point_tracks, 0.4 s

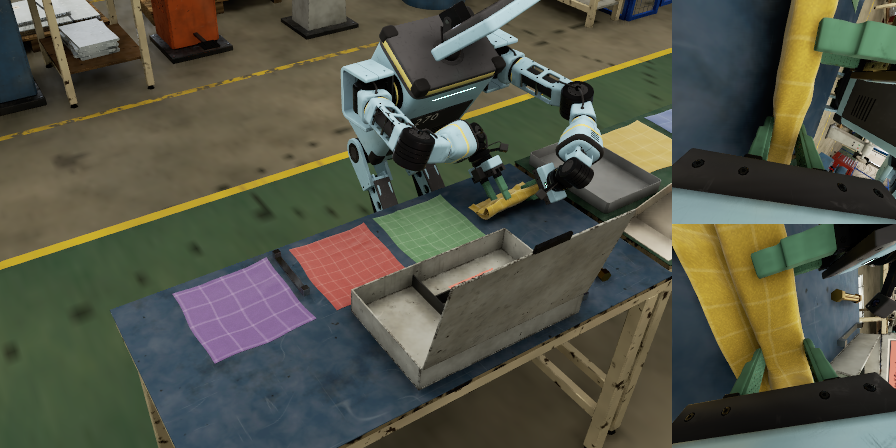R 500 -79 2132, 45 89 -1, 37 -20 -91, 52. L 593 -98 2167, -42 22 88, -37 -93 5, 29. Base. Camera 1272, -1 -80 -61
0: (481.8, 161.8, 2.133)
1: (492.9, 199.8, 2.164)
2: (506.8, 194.2, 2.099)
10: (553.9, 180.6, 2.061)
11: (523.9, 183.9, 2.168)
12: (530.0, 198.4, 2.166)
base: (0.000, 0.000, 0.000)

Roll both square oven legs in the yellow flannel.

0: (481.8, 162.0, 2.131)
1: (491.6, 200.4, 2.170)
2: (507.9, 194.0, 2.091)
10: (553.5, 180.7, 2.062)
11: (524.2, 185.6, 2.169)
12: (529.0, 197.2, 2.166)
